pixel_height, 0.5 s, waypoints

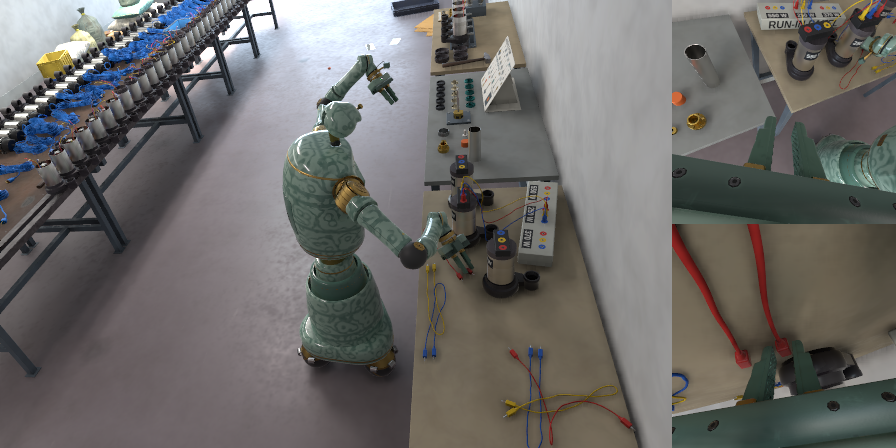R 264 1411 1447, 43 70 -57, 85 -10 52, 20. L 85 1040 2189, 50 72 -49, -69 -1 -72, 19. Base. Camera 1428, -10 61 79, 99 17 0

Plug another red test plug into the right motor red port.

R467268017500500500480 L392099388 B500500500
